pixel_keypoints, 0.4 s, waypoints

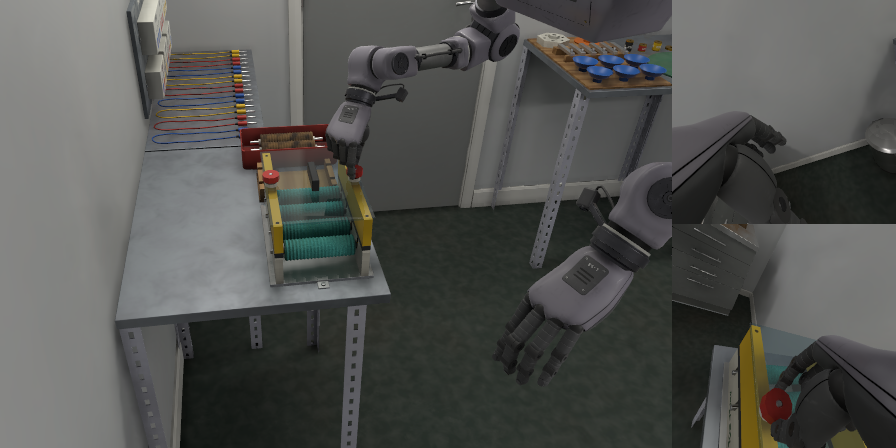R 36 -118 1307, -2 81 58, -43 52 -74, 14, tips 9 25 123, 22 65 125, 5 45 63, -12 43 56, -28 40 51. L 256 147 754, -2 81 58, 88 -25 39, 96, tips 15 12 123, 26 -105 124, 5 -106 125, -16 -106 122, -40 -102 103. Base. Camera 836, 2 -81 -58

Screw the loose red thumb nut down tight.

R518340500518412496512418505t515533487i497468484m500500500r500500500l500499501 L726564501 B500500500
